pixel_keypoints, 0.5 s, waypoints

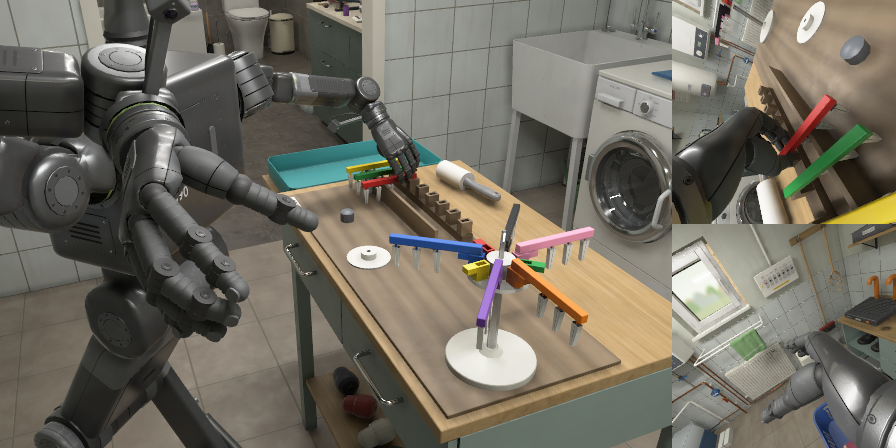R -45 19 427, 85 51 -11, -34 38 -86, 96, tips 15 -12 123, 21 106 124, 4 106 125, -13 107 122, -28 104 102. L 163 -122 1601, 41 74 53, -30 -44 84, 10, tips 15 -34 125, 21 -60 125, 4 -58 126, -12 -54 122, -28 -57 109. Base. Camera 724, -3 -88 -47

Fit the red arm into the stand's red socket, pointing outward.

R287407500466492500391601500 L546364498563420495566424500t501487496i500506498m500504498r500502500l500501500 B500500500
